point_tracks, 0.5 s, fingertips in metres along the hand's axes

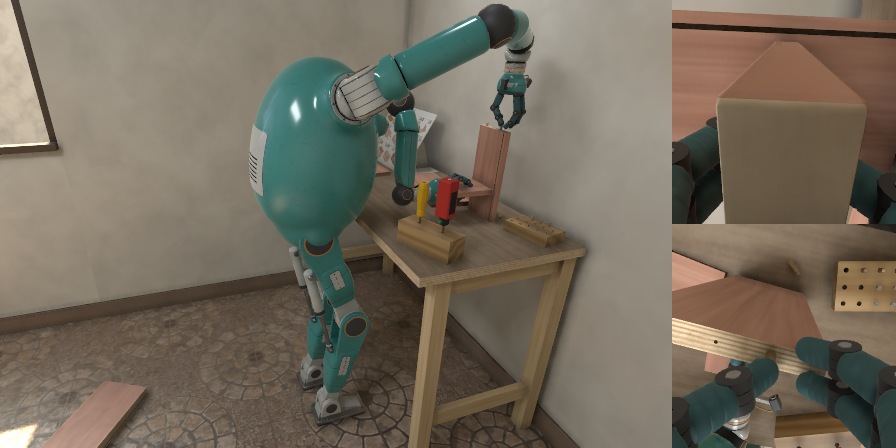R 529 -318 1297, -1 90 43, 55 37 -75, 10, tips 0 -12 143, 12 15 147, -12 15 146. L 444 -121 1409, 96 -11 25, 0 91 42, 11, tips 0 14 144, 12 -14 146, -12 -14 145. Base. Camera 1325, 1 -91 -41
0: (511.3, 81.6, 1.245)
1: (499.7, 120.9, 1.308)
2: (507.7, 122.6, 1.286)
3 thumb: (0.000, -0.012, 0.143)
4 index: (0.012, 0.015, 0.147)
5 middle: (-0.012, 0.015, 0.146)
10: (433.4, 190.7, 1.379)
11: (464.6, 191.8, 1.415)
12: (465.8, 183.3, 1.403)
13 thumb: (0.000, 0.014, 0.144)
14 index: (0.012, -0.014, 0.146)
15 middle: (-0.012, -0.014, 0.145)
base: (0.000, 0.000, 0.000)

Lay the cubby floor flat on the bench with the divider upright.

0: (510.6, 89.6, 1.253)
1: (497.4, 128.2, 1.319)
2: (509.9, 130.8, 1.284)
3 thumb: (0.000, -0.028, 0.150)
10: (433.4, 190.7, 1.379)
11: (464.8, 190.3, 1.413)
12: (465.6, 184.7, 1.405)
13 thumb: (0.000, -0.026, 0.117)
14 index: (0.012, 0.022, 0.124)
15 middle: (-0.012, 0.023, 0.120)
